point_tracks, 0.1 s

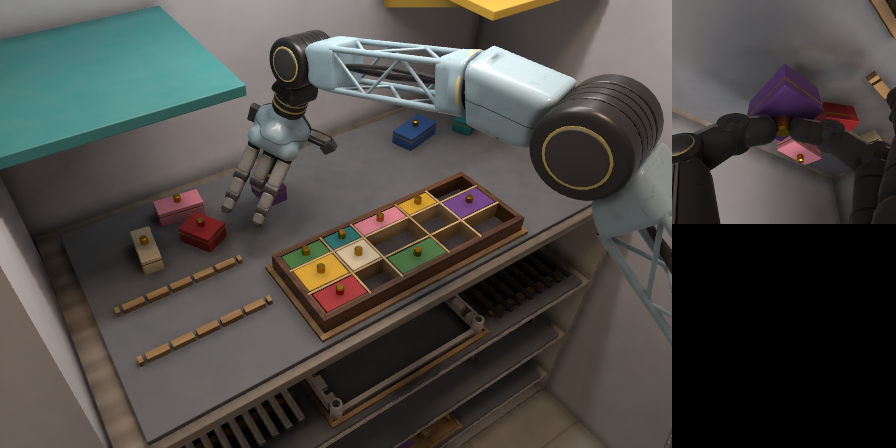R -136 -86 1099, -30 64 70, -32 63 -71, 9, tips 0 -18 157, 30 103 173, 0 14 160, -30 105 172. Camera 793, 0 -74 -67
0: (279.7, 132.3, 1.014)
1: (268.4, 174.6, 1.109)
2: (262.3, 183.2, 1.088)
3: (0.000, -0.018, 0.157)
4: (0.030, 0.103, 0.173)
5: (0.000, 0.014, 0.160)
6: (-0.030, 0.105, 0.172)

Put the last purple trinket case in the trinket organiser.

0: (309.5, 128.9, 1.008)
1: (295.0, 173.4, 1.099)
2: (291.1, 179.2, 1.085)
3: (0.000, -0.010, 0.153)
4: (0.030, 0.097, 0.176)
5: (0.000, -0.002, 0.151)
6: (-0.030, 0.108, 0.170)
